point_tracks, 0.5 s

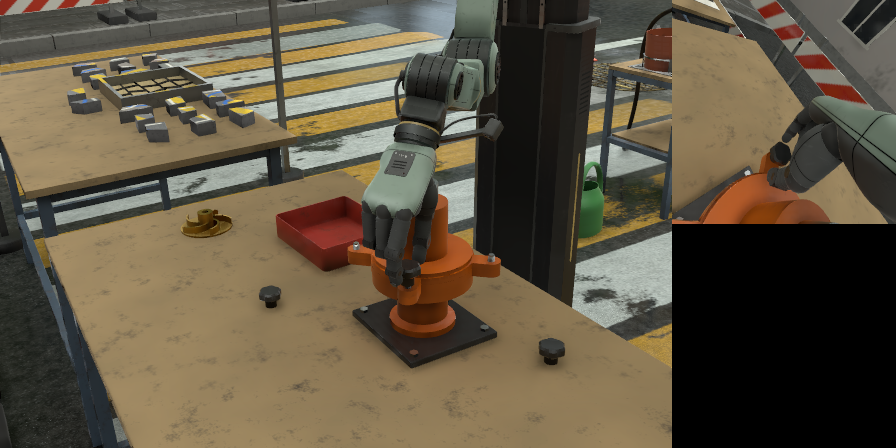R 100 56 1069, 5 92 40, -53 36 -77, 31, tips 19 21 149, 20 91 150, 7 52 89, -13 49 80. Base. Camera 1440, -5 -91 -41
0: (405.4, 182.5, 1.022)
1: (414.6, 255.5, 1.089)
2: (397.9, 270.3, 1.050)
3: (0.019, 0.021, 0.149)
4: (0.020, 0.091, 0.150)
5: (0.007, 0.052, 0.089)
6: (-0.013, 0.049, 0.080)
base: (0.000, 0.000, 0.000)

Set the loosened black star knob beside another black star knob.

0: (406.4, 183.1, 1.019)
1: (423.5, 259.6, 1.076)
2: (390.4, 266.9, 1.061)
3: (0.020, 0.021, 0.148)
6: (-0.013, 0.049, 0.079)
